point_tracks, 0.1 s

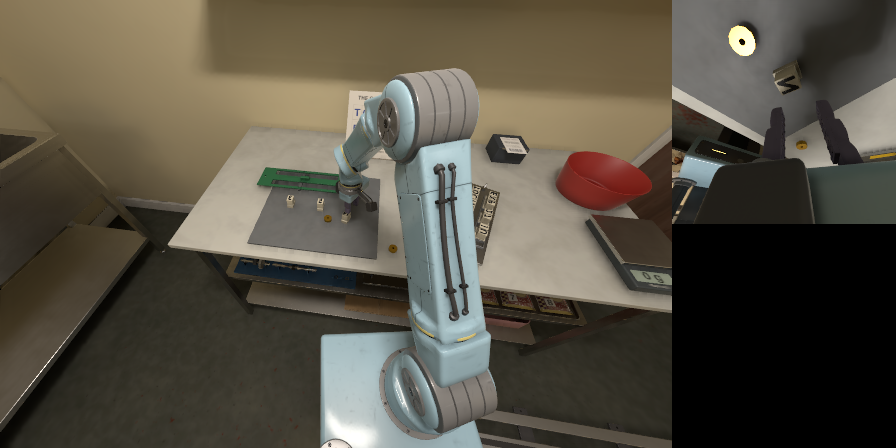R 41 -49 769, 0 63 78, 62 -61 49, 33. Base. Camera 1450, 0 -63 -78
0: (349.5, 178.8, 0.676)
1: (342.9, 212.5, 0.756)
2: (352.7, 203.0, 0.782)
base: (0.000, 0.000, 0.000)

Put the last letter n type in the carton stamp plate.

0: (345.4, 181.6, 0.686)
1: (340.1, 215.1, 0.765)
2: (347.8, 204.6, 0.794)
